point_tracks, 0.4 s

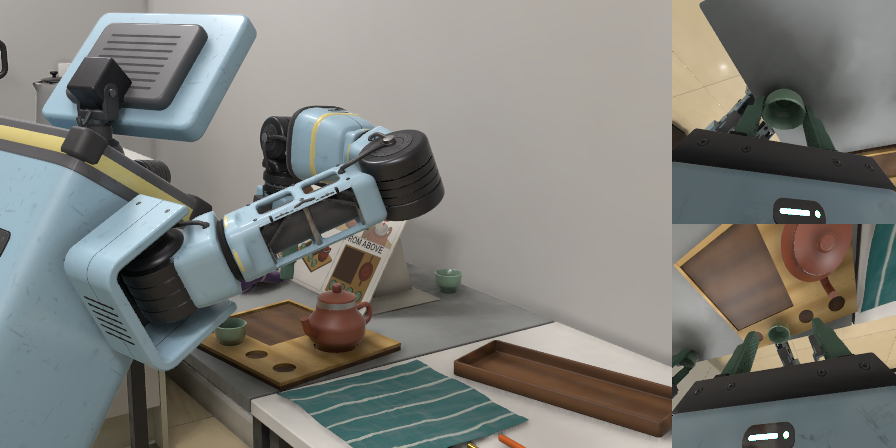R -98 66 1537, -11 97 22, 46 24 -85, 75. L -358 119 1806, 1 100 5, 100 -2 2, 52. Base. Camera 579, 0 -97 -24
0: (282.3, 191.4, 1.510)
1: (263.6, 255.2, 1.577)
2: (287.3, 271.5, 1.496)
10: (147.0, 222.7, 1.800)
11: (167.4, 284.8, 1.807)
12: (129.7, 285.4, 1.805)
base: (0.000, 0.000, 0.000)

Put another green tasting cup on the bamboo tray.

0: (341.1, 183.5, 1.511)
1: (332.2, 238.5, 1.602)
2: (332.1, 263.1, 1.515)
10: (147.1, 211.4, 1.794)
11: (164.3, 273.8, 1.801)
12: (133.2, 274.3, 1.800)
